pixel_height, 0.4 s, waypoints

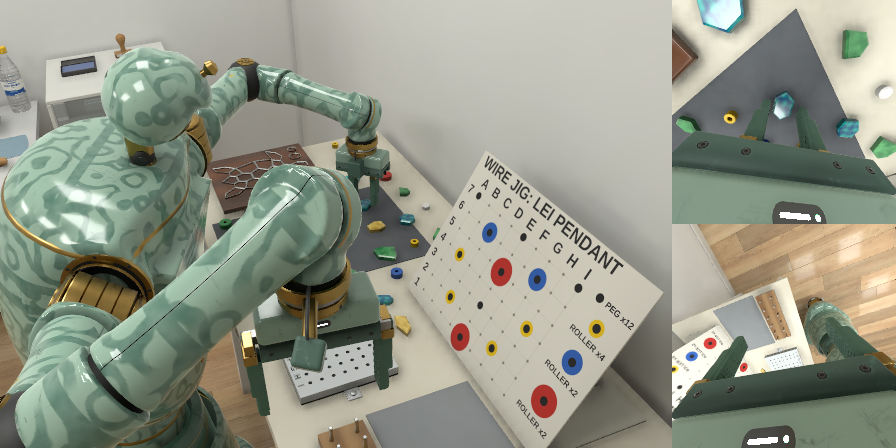R -40 498 445, 0 100 1, -97 1 -23, 110. L 22 786 1257, 1 100 0, 89 -1 -45, 37. Base. Camera 812, -3 56 83, 100 5 0

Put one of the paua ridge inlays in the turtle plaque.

R322386314 L364200017 B500500500
